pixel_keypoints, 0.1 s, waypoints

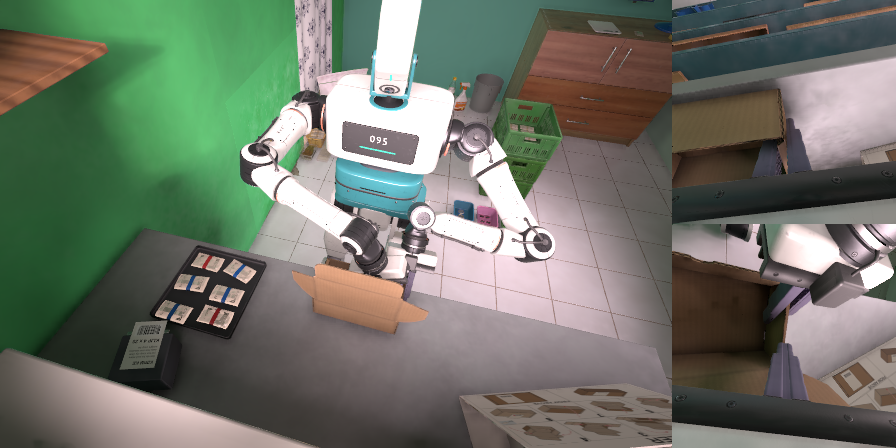R 156 202 857, 42 68 60, 86 -11 -49, 0. L 174 223 940, -17 95 27, 96 22 -17, 8. Base. Camera 878, 2 -66 -75

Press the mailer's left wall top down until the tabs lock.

R544576500 L571560503565621502558618501 B500500500
